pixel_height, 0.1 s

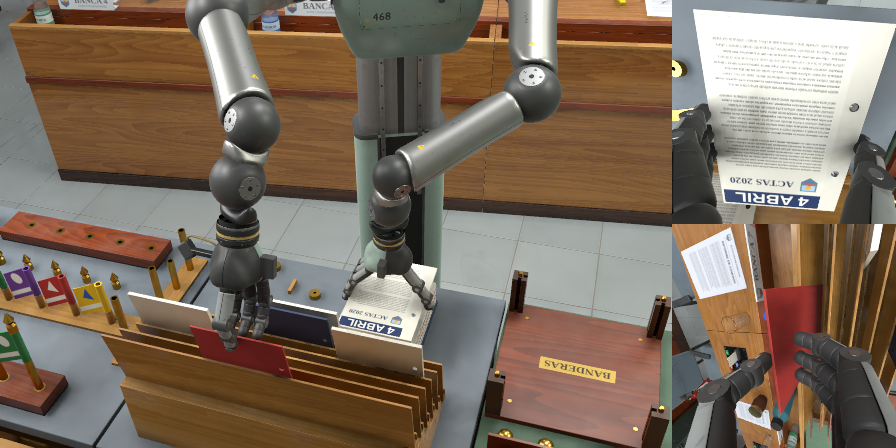R -194 811 775, -11 95 -30, 31 32 89, 22, tips 0 -21 145, 23 19 146, 0 19 146, -23 19 146. L 39 1062 1099, -2 100 5, 94 4 -34, 126, tips 0 82 141, 23 -80 143, 0 -80 143, -23 -80 143. Base. Camera 1165, -4 62 78, 100 6 0

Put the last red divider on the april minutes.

R237335350500500500501t500500500i500500500m500500500r500499500 L387296100500500500500t500482507i500511504m500509504r500510503 B500500500
